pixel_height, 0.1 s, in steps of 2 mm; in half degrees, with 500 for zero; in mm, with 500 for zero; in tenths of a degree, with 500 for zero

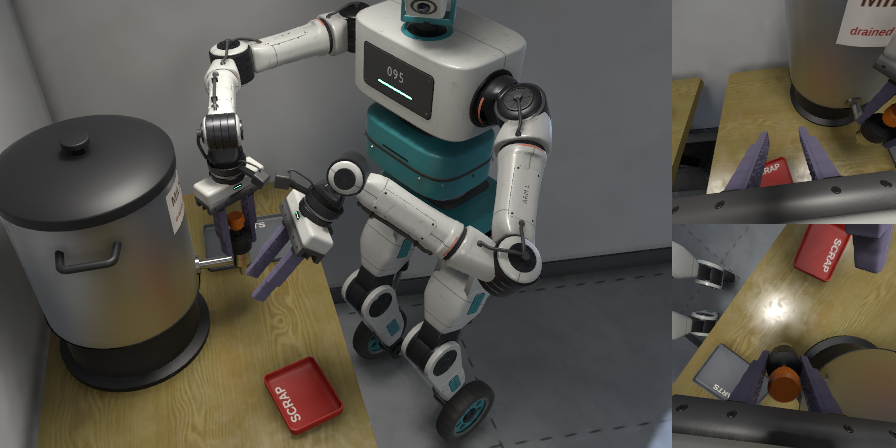R -205 882 963, 0 100 0, -72 0 -69, 48. L -147 826 798, -61 77 -17, -27 0 96, 48. Base. Camera 1837, -1 66 75, 100 1 0

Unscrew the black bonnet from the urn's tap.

R238241478500500500513 L257281506 B500500500
